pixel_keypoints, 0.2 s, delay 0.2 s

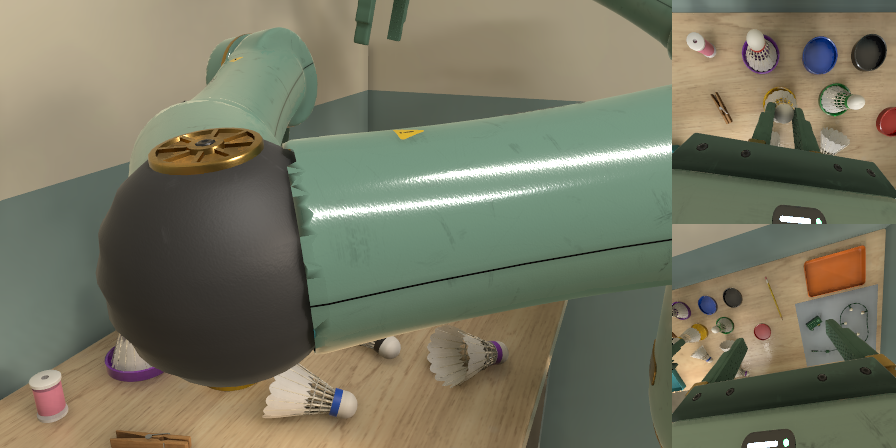R 65 -282 854, -15 90 42, 46 -31 83, 110. L -110 50 588, -24 80 55, 67 -27 69, 25. Camera 371, -1 -94 -35

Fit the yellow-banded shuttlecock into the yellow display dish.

R558111500 L410452510407586506375606512
